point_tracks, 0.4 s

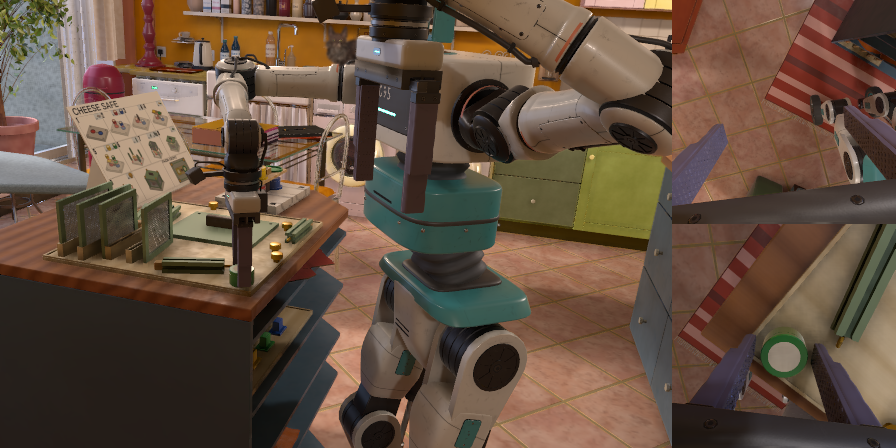R -178 92 1164, -5 95 32, -28 -32 91, 61. L 59 -46 729, -5 95 32, -35 -32 88, 128. Base. Camera 1356, 5 -95 -32
0: (240.8, 211.0, 1.126)
1: (243.8, 280.4, 1.128)
2: (237.9, 263.5, 1.201)
10: (393.6, 80.3, 0.691)
11: (361.1, 169.1, 0.795)
12: (413.9, 202.0, 0.664)
base: (0.000, 0.000, 0.000)

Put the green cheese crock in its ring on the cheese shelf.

0: (240.9, 211.0, 1.126)
1: (242.9, 277.7, 1.139)
2: (238.7, 265.9, 1.190)
10: (393.6, 80.5, 0.691)
11: (361.2, 169.2, 0.795)
12: (413.9, 202.2, 0.664)
